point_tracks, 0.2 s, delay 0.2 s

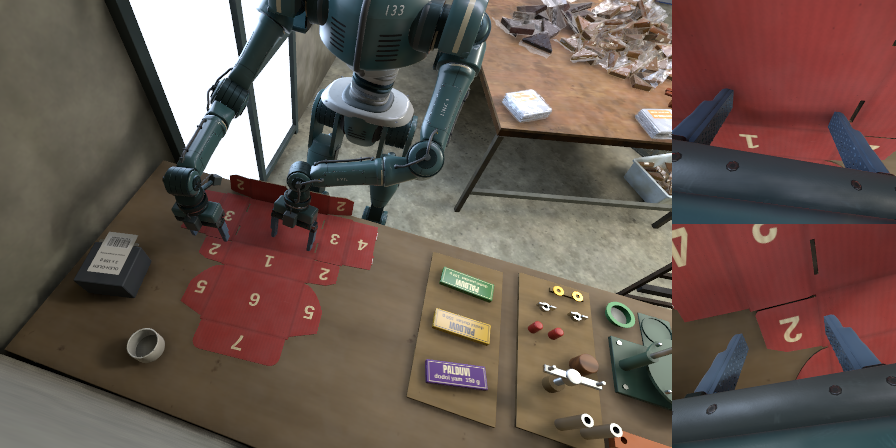R -340 25 957, 0 57 82, 98 18 -13, 80. L -125 42 1005, -18 76 62, 92 35 -17, 100. Base. Camera 878, 6 -56 -83
0: (194.5, 205.1, 0.858)
1: (191.8, 228.9, 0.963)
2: (226.3, 235.7, 0.951)
10: (295.5, 204.2, 0.930)
11: (310.1, 245.6, 0.995)
12: (272.1, 230.5, 1.015)
base: (0.000, 0.000, 0.000)

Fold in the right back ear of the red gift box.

0: (196.5, 213.5, 0.880)
1: (193.7, 235.9, 0.985)
2: (227.4, 242.7, 0.972)
10: (296.5, 206.2, 0.940)
11: (311.6, 246.7, 1.005)
12: (274.0, 231.8, 1.027)
